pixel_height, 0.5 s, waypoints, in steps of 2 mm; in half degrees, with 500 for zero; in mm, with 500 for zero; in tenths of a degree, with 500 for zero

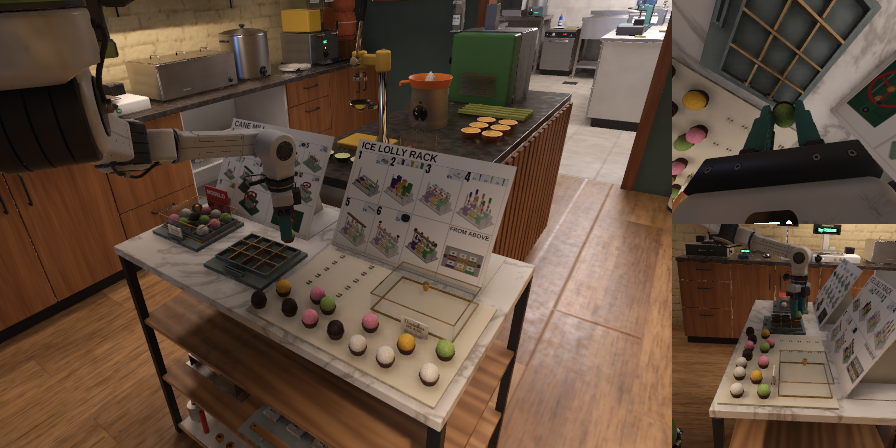R -151 544 978, 1 100 0, -17 0 98, 31. Base. Camera 1450, -2 47 88, 100 4 0

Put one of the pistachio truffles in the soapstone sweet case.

R284232451500500500498 B500500500
